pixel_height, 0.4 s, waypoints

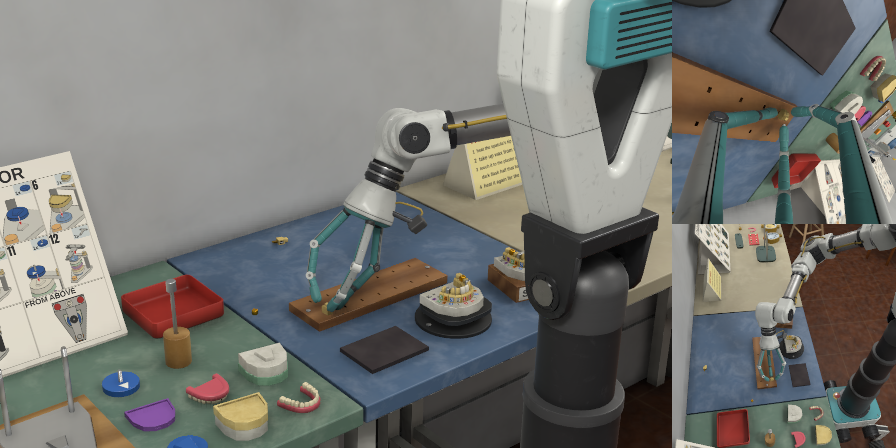R -18 834 1520, -40 86 -30, -68 -50 -53, 26, tips 0 -18 198, 17 10 199, -18 10 199. Base. Camera 869, 0 42 91, 100 1 0

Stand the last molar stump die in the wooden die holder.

R329302032529502460512t500483504i500500500m500500500 B500500500
